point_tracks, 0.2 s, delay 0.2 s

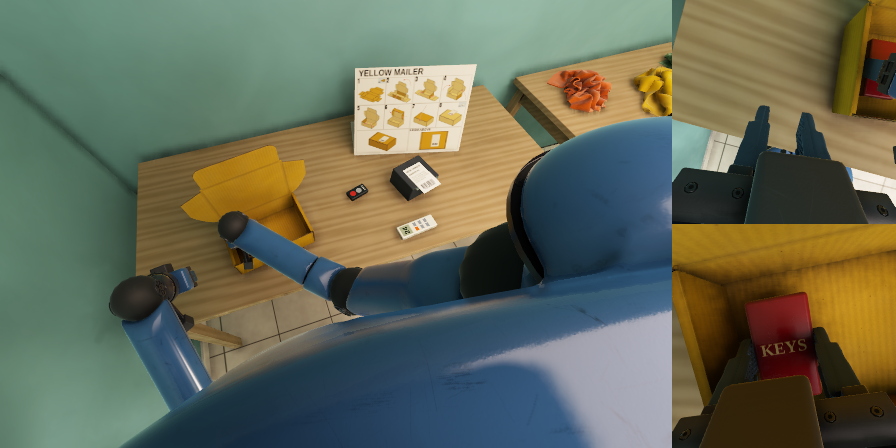R -276 48 872, -15 18 97, 89 -40 21, 57. L -381 140 686, -19 6 98, 91 -37 20, 30. Base. Camera 831, 0 -48 -88
0: (241.5, 232.3, 0.755)
1: (236.7, 243.0, 0.864)
2: (259.9, 233.0, 0.880)
10: (162.9, 286.8, 0.568)
11: (193.2, 274.9, 0.691)
12: (173.1, 283.0, 0.681)
base: (0.000, 0.000, 0.000)

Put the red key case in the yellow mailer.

0: (243.9, 235.7, 0.774)
1: (236.5, 246.7, 0.880)
2: (263.7, 235.0, 0.900)
10: (162.9, 286.9, 0.568)
11: (193.2, 274.9, 0.690)
12: (173.0, 283.1, 0.680)
